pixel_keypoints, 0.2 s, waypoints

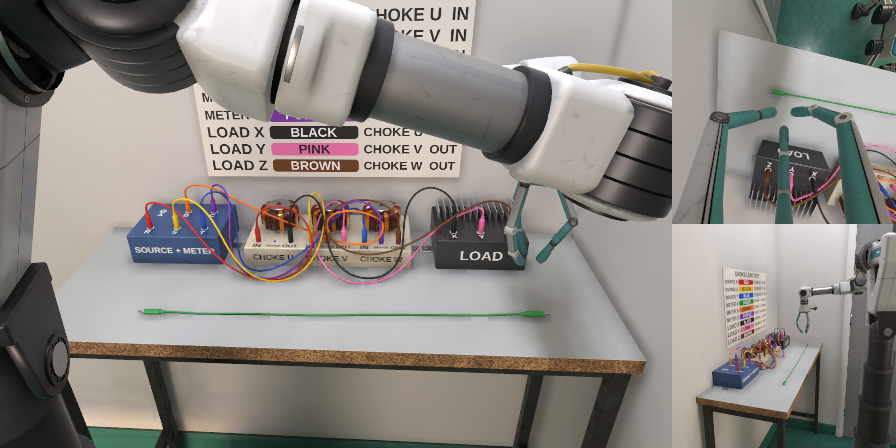R 331 53 886, 7 88 47, -92 -12 36, 26, tips 0 -19 200, 17 9 199, -17 10 199. Base. Camera 616, -3 -87 -50

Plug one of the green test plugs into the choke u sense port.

R692474508704566511673566505i500500500m500500500 B500501500
